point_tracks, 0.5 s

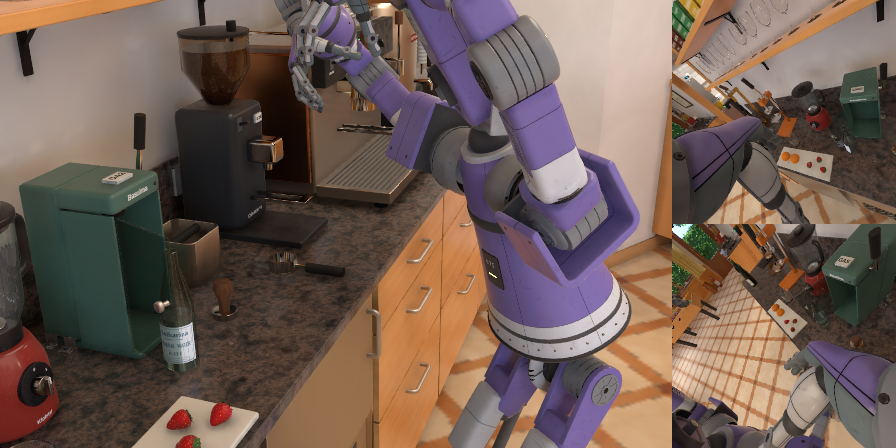R 1 -271 1469, 77 54 -35, -62 76 -20, 96, tips 15 -11 123, 21 104 124, 4 105 125, -12 105 122. L 5 -251 1162, 3 93 38, 91 -18 37, 96, tips 15 12 123, 21 -106 124, 4 -106 125, -13 -107 122. Camera 793, -3 -93 -38
0: (287.1, 46.9, 1.511)
1: (354.6, 54.5, 1.481)
2: (315.6, 99.4, 1.458)
3: (0.015, -0.011, 0.123)
4: (0.021, 0.104, 0.124)
5: (0.004, 0.105, 0.125)
6: (-0.012, 0.105, 0.122)
10: (336.3, -34.1, 1.117)
11: (373.9, 47.9, 1.184)
12: (301.7, 55.5, 1.141)
13: (0.015, 0.012, 0.123)
14: (0.021, -0.106, 0.124)
15: (0.004, -0.106, 0.125)
16: (-0.013, -0.107, 0.122)

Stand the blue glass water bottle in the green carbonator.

0: (292.9, 70.7, 1.511)
1: (358.0, 52.2, 1.467)
2: (335.0, 106.5, 1.440)
3: (0.015, -0.012, 0.123)
4: (0.021, 0.105, 0.124)
6: (-0.012, 0.106, 0.122)
10: (336.1, -34.0, 1.117)
11: (373.7, 48.0, 1.184)
12: (301.5, 55.6, 1.141)
